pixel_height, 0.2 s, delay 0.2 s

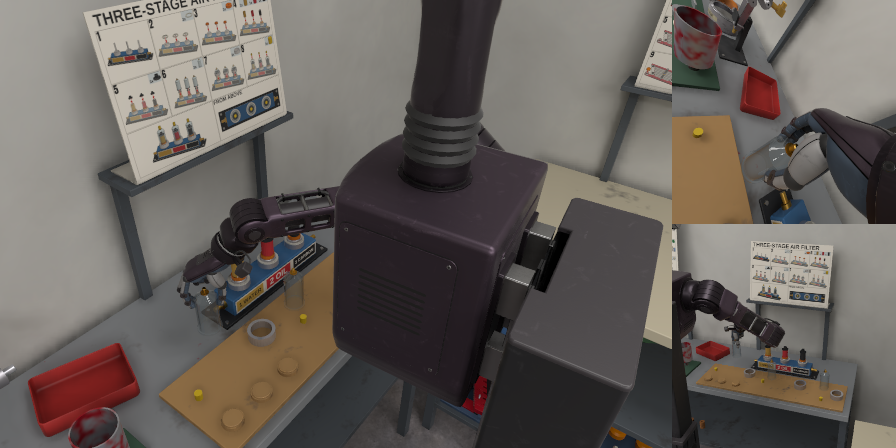R -236 699 729, 0 100 0, -100 0 -4, 38, tips 13 12 104, 20 63 105, 5 63 105, -8 34 50, -18 34 45. Base. Camera 852, 1 58 82, 100 -2 0

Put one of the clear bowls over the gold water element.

R218250206500504500485t501512498i499494499m500495499r500501498l500501498 B500500500
